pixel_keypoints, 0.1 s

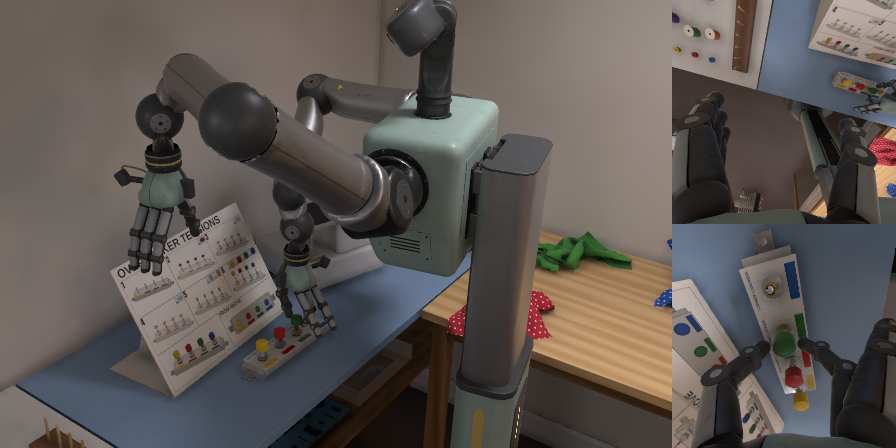R -92 215 1809, -3 90 43, 71 32 -63, 32, tips 0 -25 145, 23 99 133, 0 24 147, -23 97 134. L -288 38 1349, -2 90 43, 40 -39 83, 126, tips 0 76 145, 23 -74 147, 0 -74 147, -23 -74 147. Base. Camera 1047, 2 -90 -43

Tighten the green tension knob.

R460568500449633494470638506t500501500i500504496m500500499r500504497 L330436500
